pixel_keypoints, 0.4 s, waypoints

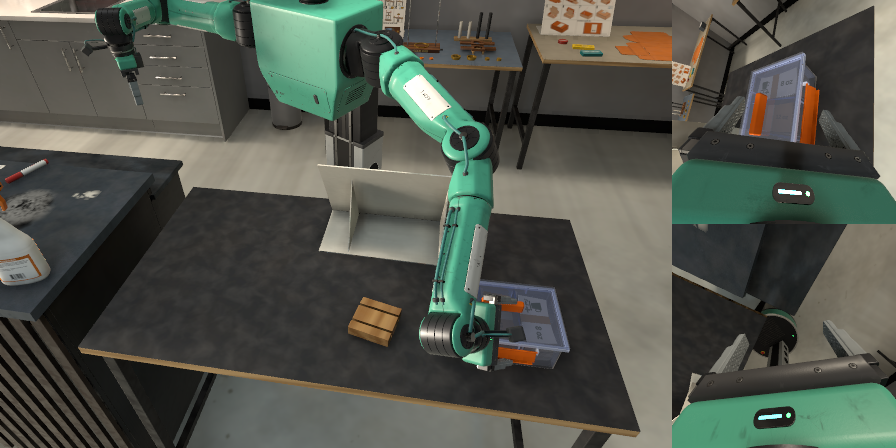R -612 -400 1396, 2 76 64, -45 -57 69, 110. L 342 215 912, 74 13 66, -11 99 -8, 110. Base. Camera 893, -2 -77 -64

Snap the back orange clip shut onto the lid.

R288245500304316500297292500 L632675543662721540666622540 B500500500
